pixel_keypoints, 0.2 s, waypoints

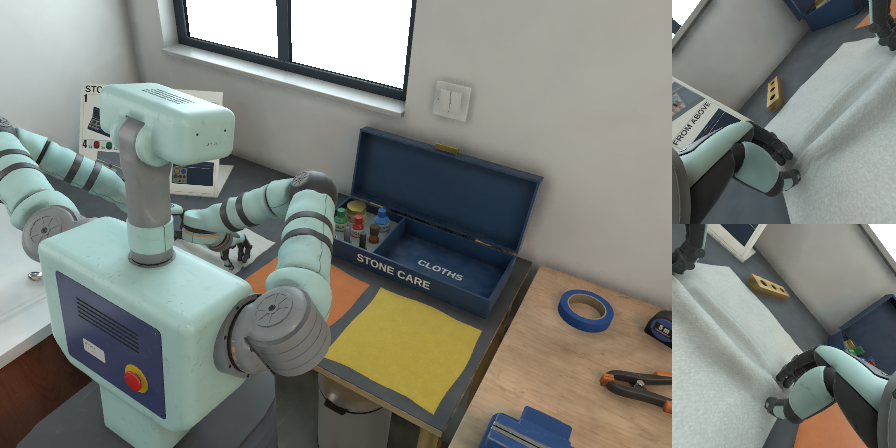R -245 94 1309, -1 80 59, 53 -50 69, 24, tips 13 23 104, 18 60 105, 4 61 105. L -413 27 1397, -1 80 60, -53 50 -68, 16, tips 13 -28 103, 17 -56 105, 4 -58 105. Base. Camera 849, 3 -82 -57

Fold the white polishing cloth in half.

R394498501392567497407547505t499489501i500505500m500504500 L334458501333524495350507507t499517501i500489500m500492500 B500500500
